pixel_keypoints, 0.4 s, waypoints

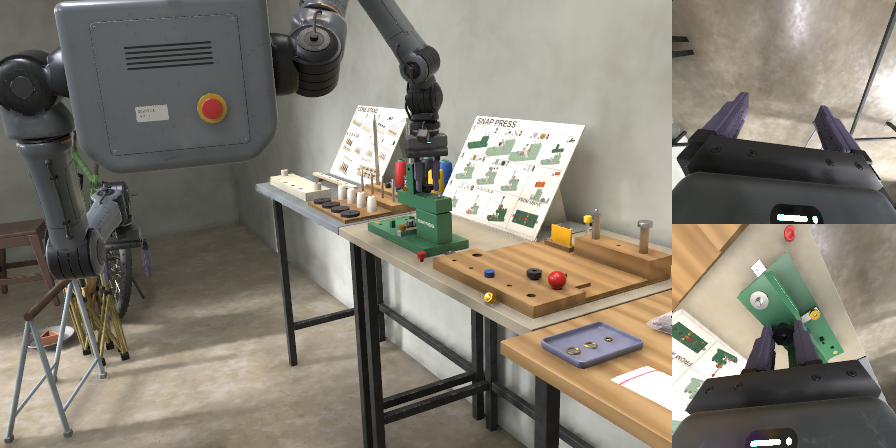R 220 -92 1481, 7 96 26, -100 6 4, 29. L -544 129 1605, 7 96 26, -98 12 -16, 94. Base. Camera 1268, -7 -96 -26

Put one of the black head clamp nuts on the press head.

R588367499603442496577443502 L285507500 B500500500
